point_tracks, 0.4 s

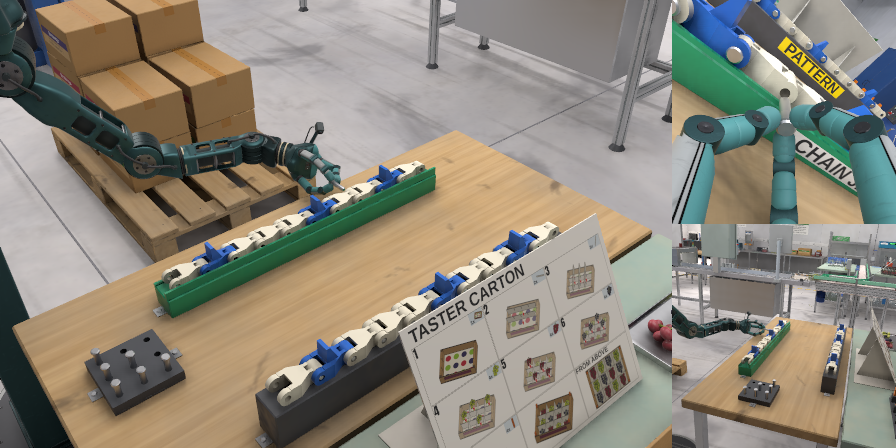R -11 -100 1591, 61 45 -66, -79 23 -57, 10, tips 0 -12 152, 12 7 152, -12 7 152. Base. Camera 921, -4 -80 -59
0: (300.5, 159.6, 1.669)
1: (335.2, 178.6, 1.599)
2: (325.1, 181.1, 1.582)
3: (0.000, -0.012, 0.152)
4: (0.012, 0.007, 0.152)
5: (-0.012, 0.007, 0.152)
base: (0.000, 0.000, 0.000)

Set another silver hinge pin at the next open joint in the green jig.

0: (300.4, 159.6, 1.667)
1: (333.6, 179.2, 1.594)
2: (326.7, 180.9, 1.582)
3: (0.000, -0.001, 0.146)
4: (-0.003, -0.002, 0.142)
5: (0.004, -0.002, 0.142)
